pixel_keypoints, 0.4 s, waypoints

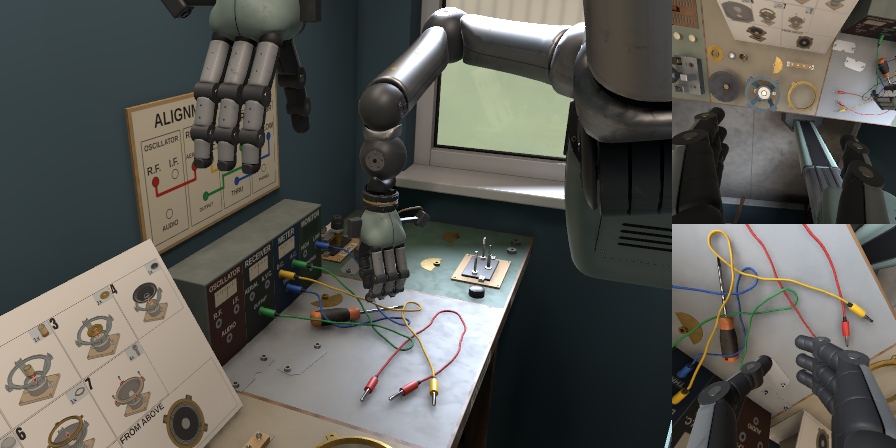R 68 108 1058, -4 94 35, 47 33 -82, 26, tips 0 -23 145, 23 21 146, 0 21 146, -23 21 146. L -64 -85 564, 0 93 37, 36 -34 87, 126, tips 0 76 145, 23 -74 147, 0 -74 147, -23 -74 147. Base. Camera 622, 0 -93 -37

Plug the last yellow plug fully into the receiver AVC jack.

R570525465553616462580629471t500500500i500501500m500500500r500500500 L425160500 B500500500
